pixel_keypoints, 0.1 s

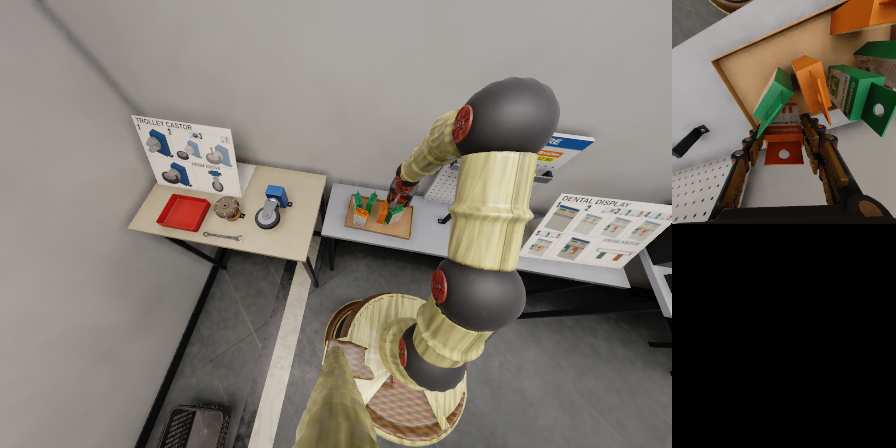R 272 -100 977, 15 21 97, -86 -46 23, 55. Base. Camera 941, 0 -43 -90

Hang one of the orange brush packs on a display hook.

R568444467571464473557455470 B500500500
